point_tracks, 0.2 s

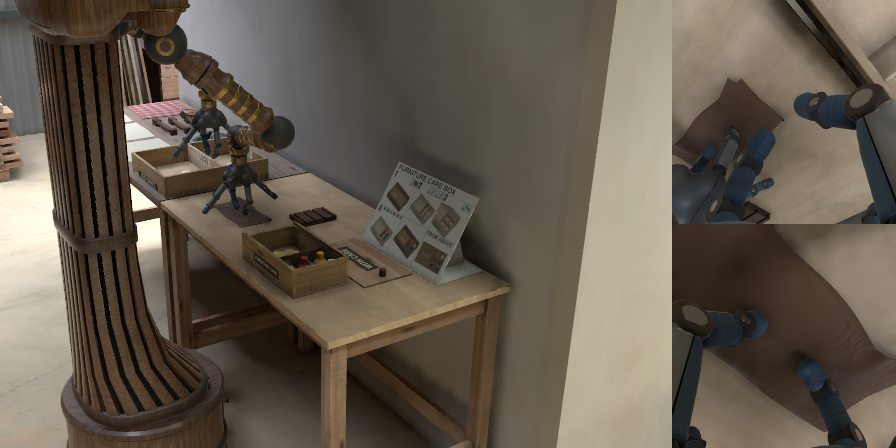R -359 -61 3161, -1 92 39, -55 -33 77, 48, tips 0 -34 179, 146 0 157, 0 34 179, -146 0 158. L -485 -277 3252, -1 92 38, -55 -33 77, 32, tips 0 26 179, 146 0 158, 0 -26 179, -146 0 158. Base. Camera 2045, 1 -92 -39
0: (238.9, 176.9, 3.115)
1: (244.2, 209.7, 3.135)
2: (235.9, 204.1, 3.187)
3: (0.000, -0.034, 0.179)
4: (0.146, 0.000, 0.157)
5: (0.000, 0.034, 0.179)
6: (-0.146, 0.000, 0.158)
10: (208.7, 121.7, 3.206)
11: (207.2, 149.9, 3.272)
12: (213.0, 153.4, 3.232)
13: (0.000, 0.026, 0.179)
14: (0.146, 0.000, 0.158)
15: (0.000, -0.026, 0.179)
16: (-0.146, 0.000, 0.158)
base: (0.000, 0.000, 0.000)

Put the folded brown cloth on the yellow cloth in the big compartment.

0: (239.0, 177.8, 3.117)
1: (244.3, 210.6, 3.137)
2: (236.1, 205.0, 3.189)
10: (208.6, 121.7, 3.206)
11: (207.2, 149.9, 3.272)
12: (213.0, 153.4, 3.232)
